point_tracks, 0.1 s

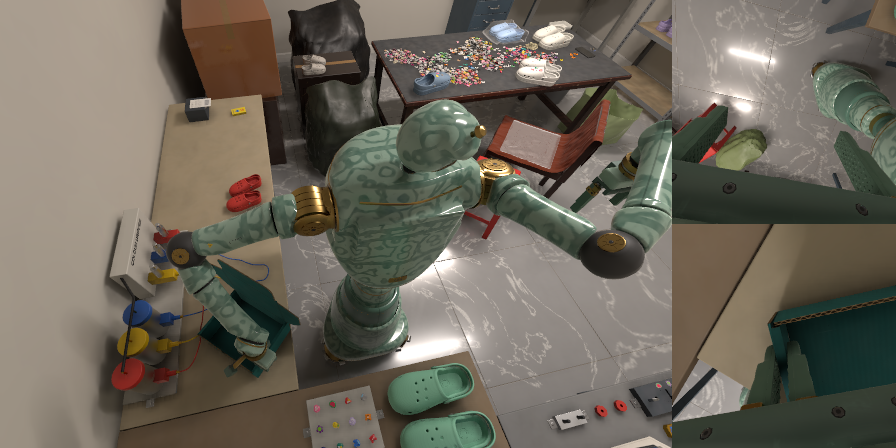R -242 444 991, -8 66 75, -86 -42 28, 9. L 685 -53 818, -1 56 83, -98 17 -13, 110. Base. Camera 1943, 1 -57 -82
0: (254.7, 349.1, 0.901)
1: (262.7, 364.8, 0.987)
2: (255.5, 359.9, 0.995)
10: (631.9, 170.8, 0.719)
11: (573.7, 206.7, 0.810)
12: (616.7, 198.9, 0.826)
base: (0.000, 0.000, 0.000)

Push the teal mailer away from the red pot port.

0: (258.3, 340.9, 0.913)
1: (266.9, 356.3, 1.000)
2: (259.5, 353.2, 1.006)
10: (631.9, 170.7, 0.719)
11: (573.6, 206.7, 0.810)
12: (616.6, 198.8, 0.826)
